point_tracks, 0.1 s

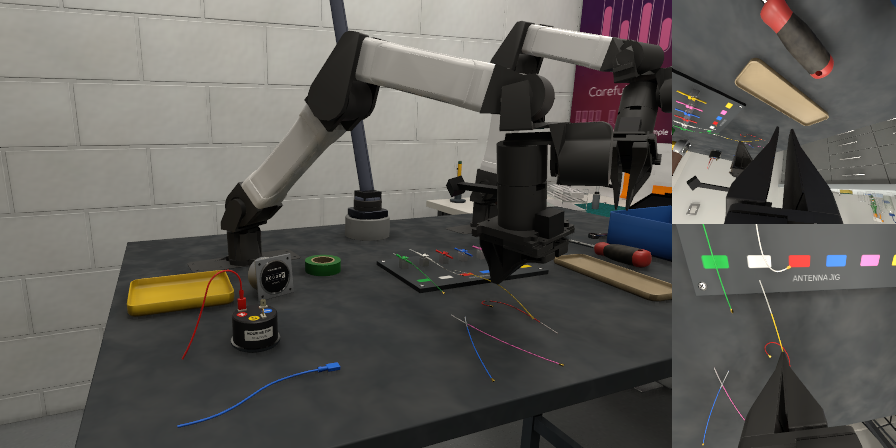R 225 73 644, 13 94 33, 85 -28 45, 0. L 493 -36 786, -32 92 -20, 76 13 -63, 13. Camera 252, 0 -98 -22
0: (492.4, 193.5, 0.605)
1: (489.3, 277.2, 0.640)
2: (499.1, 272.6, 0.649)
10: (634.7, 140.1, 0.810)
11: (632.7, 202.9, 0.775)
12: (610.4, 201.0, 0.796)

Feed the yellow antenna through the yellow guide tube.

0: (509.0, 192.1, 0.624)
1: (506.8, 272.2, 0.662)
2: (517.1, 267.6, 0.669)
10: (634.6, 140.2, 0.810)
11: (632.6, 203.0, 0.775)
12: (610.4, 201.1, 0.796)
